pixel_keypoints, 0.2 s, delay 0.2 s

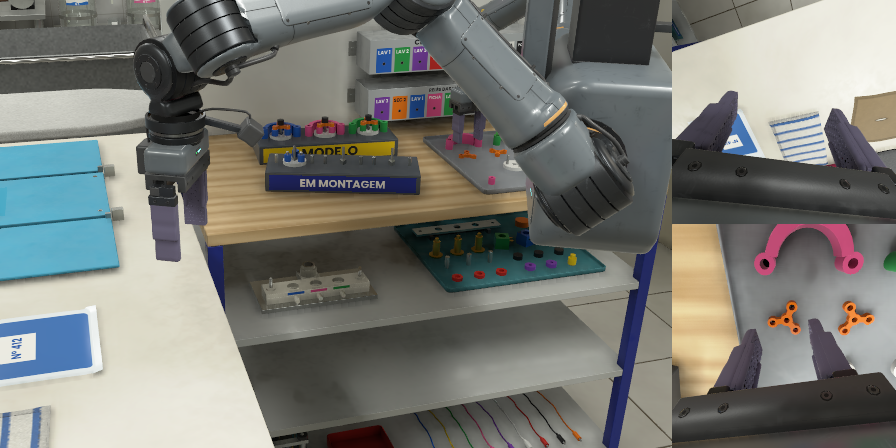R 329 -220 2181, -2 91 42, 89 -18 42, 52. L -189 10 1076, -2 91 42, -17 41 -90, 94. Base. Camera 770, 2 -91 -42

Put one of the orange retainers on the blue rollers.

R633311505617383505641377505 L341373500 B500500500
